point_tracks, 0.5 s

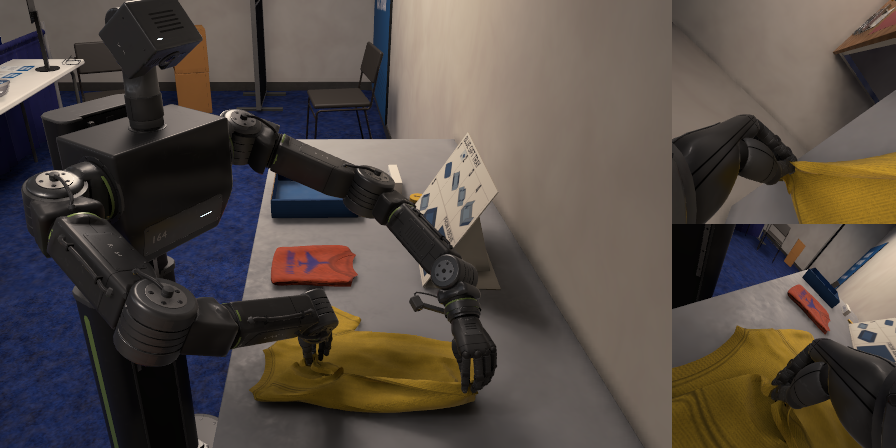R -55 266 1168, -1 89 46, -3 -46 89, 0, tips 11 32 105, 18 41 105, 4 41 105, -11 38 102, -23 40 92. L 229 282 1014, 4 99 11, -13 -10 99, 0, tips 11 -35 104, 18 -40 105, 3 -42 106, -10 -38 102, -24 -40 92. Base. Camera 808, 1 -89 -46
0: (306.9, 306.7, 1.112)
1: (307.7, 359.1, 1.159)
2: (307.8, 352.5, 1.177)
3: (0.011, 0.032, 0.105)
4: (0.018, 0.041, 0.105)
5: (0.004, 0.041, 0.105)
6: (-0.011, 0.038, 0.102)
7: (-0.023, 0.040, 0.092)
10: (465.3, 317.6, 1.001)
11: (464.6, 382.8, 1.024)
12: (468.6, 387.1, 1.004)
13: (0.011, -0.035, 0.104)
14: (0.018, -0.040, 0.105)
15: (0.003, -0.042, 0.106)
16: (-0.010, -0.038, 0.102)
17: (-0.024, -0.040, 0.092)
base: (0.000, 0.000, 0.000)

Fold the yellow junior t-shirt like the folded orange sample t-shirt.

0: (306.8, 306.6, 1.112)
1: (307.7, 359.0, 1.159)
2: (307.8, 352.4, 1.177)
3: (0.019, 0.071, 0.080)
4: (0.015, 0.020, 0.094)
5: (0.004, 0.031, 0.099)
6: (-0.011, 0.039, 0.102)
10: (459.0, 305.1, 1.063)
11: (461.9, 370.6, 1.067)
12: (465.7, 372.7, 1.046)
13: (0.018, -0.070, 0.081)
14: (0.015, -0.019, 0.093)
15: (0.005, -0.029, 0.098)
